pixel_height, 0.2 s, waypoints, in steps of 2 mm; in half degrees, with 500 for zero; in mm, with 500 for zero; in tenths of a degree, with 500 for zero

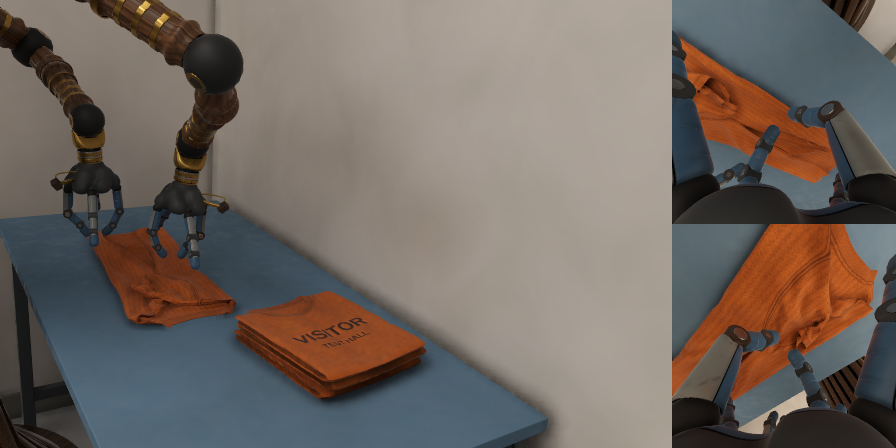R -367 582 1552, -15 98 -10, -83 -18 -53, 25, tips 0 -22 179, 146 0 157, 0 22 179, -146 0 158. L -578 559 1611, 4 100 2, -95 4 -31, 24, tips 0 22 178, 146 0 157, 0 -22 179, -146 0 157. Base. Camera 1489, 2 30 96, 100 -7 0

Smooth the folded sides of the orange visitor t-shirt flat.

R179246456501500500499t500500499i500500500m500499500r499500500 L099233462501491496501t500500500i500500500m500500500r501500500 B500500500
